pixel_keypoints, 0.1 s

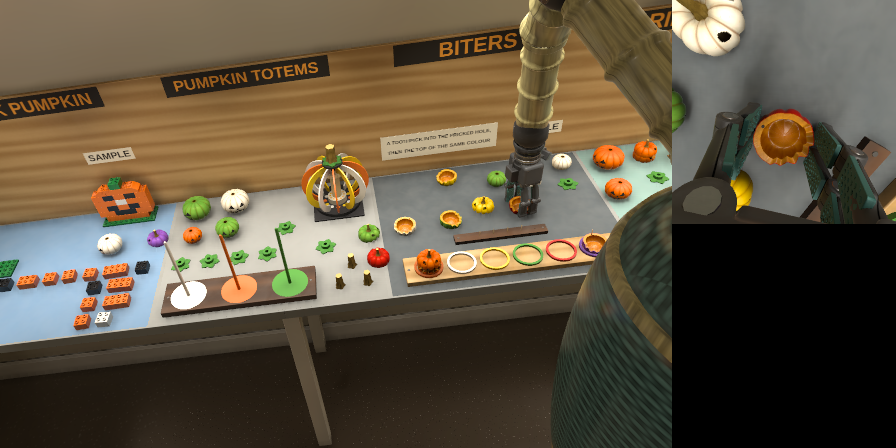R 502 -59 1517, 12 73 67, 28 62 -73, 58. Base. Camera 1054, -12 -73 -67

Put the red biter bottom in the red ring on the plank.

R688401488677445487691467490 B500500500
